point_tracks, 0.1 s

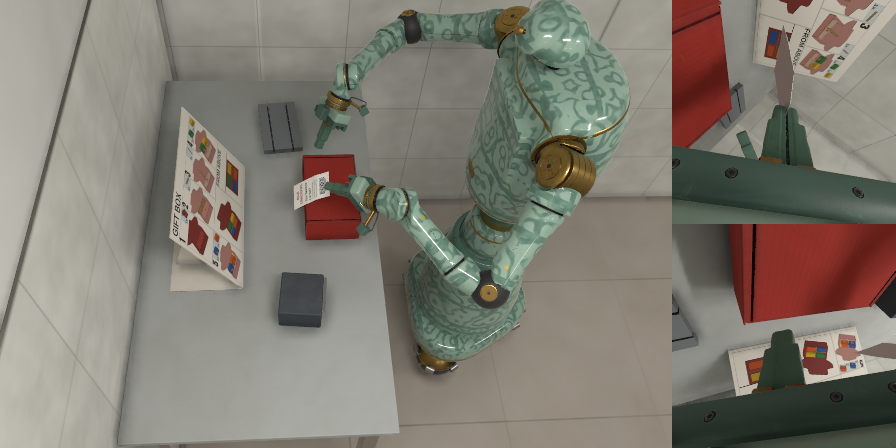R -47 -228 1779, -39 81 44, 46 58 -67, 0. L -14 -95 1617, -81 -23 53, -40 -45 -80, 0. Base. Camera 2352, 5 -56 -83
0: (334.9, 105.2, 1.726)
1: (316.7, 141.1, 1.786)
2: (319.9, 144.6, 1.772)
10: (368.8, 195.7, 1.553)
11: (327.9, 184.4, 1.609)
12: (331.1, 188.2, 1.625)
base: (0.000, 0.000, 0.000)

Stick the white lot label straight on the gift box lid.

0: (334.9, 105.2, 1.726)
1: (316.8, 141.1, 1.786)
2: (319.9, 144.6, 1.772)
10: (376.9, 184.0, 1.590)
11: (336.5, 174.1, 1.646)
12: (339.5, 178.1, 1.662)
